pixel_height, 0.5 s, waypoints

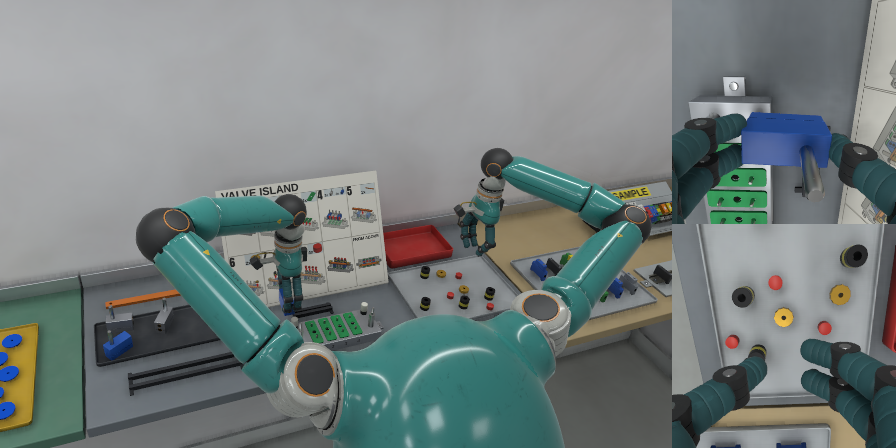R 407 826 1130, 0 100 0, -36 0 93, 22, tips 0 -20 145, 12 19 146, -12 19 147. L -53 877 965, 0 100 0, -32 0 95, 51, tips 0 35 146, 12 -32 147, -12 -33 147. Base. Camera 982, 4 57 82, 100 -7 0

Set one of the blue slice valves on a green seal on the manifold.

R474245156500500500501t500499500i500501500m500500500 L344300101500496499485t500486497i500512498m500512498 B500500500
